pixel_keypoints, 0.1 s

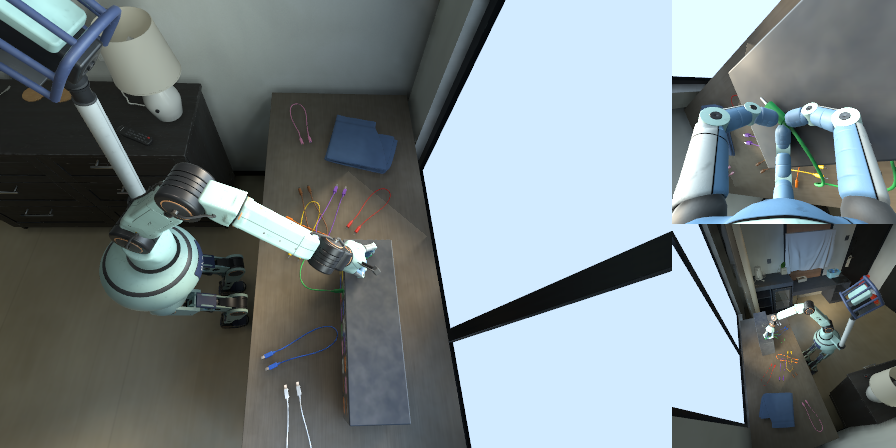R 88 107 1028, 45 12 89, -74 60 29, 10, tips 0 -16 132, 10 4 133, -10 5 133. Base. Camera 1208, 5 -45 -89

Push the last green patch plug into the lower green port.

R511547503529546504524552502t500503498i496499496m505498498 B500500500
